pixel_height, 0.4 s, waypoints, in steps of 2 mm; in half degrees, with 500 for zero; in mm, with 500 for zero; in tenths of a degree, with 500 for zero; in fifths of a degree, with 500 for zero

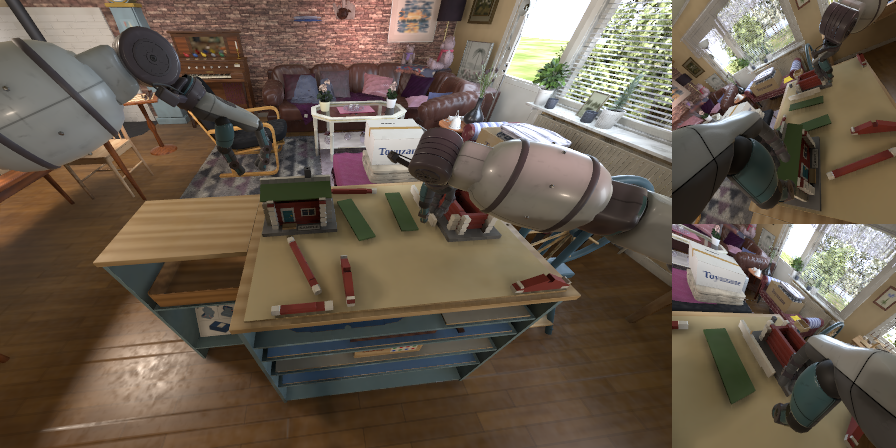R 272 424 516, 1 100 2, 77 -2 63, 30, tips 21 33 153, 30 83 155, 5 83 154. L -214 277 527, 0 100 0, -81 0 -59, 31, tips 21 -32 153, 30 -83 155, 6 -83 155. Base. Head -6 42. Camera 1416, 0 67 74, 100 0 0

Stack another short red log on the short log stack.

R389235492498459501501t500500500i500499500m500500500 L249164569500500500501t500501500i500500500m500500500 B500500500
